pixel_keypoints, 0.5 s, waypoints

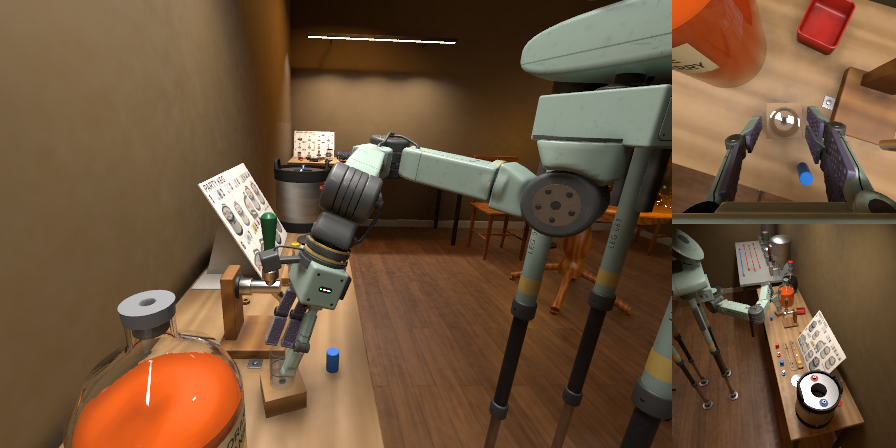R -73 183 473, -38 91 15, -32 -28 90, 56. Base. Camera 403, 3 -96 -29

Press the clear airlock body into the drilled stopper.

R475593505450728506440677505
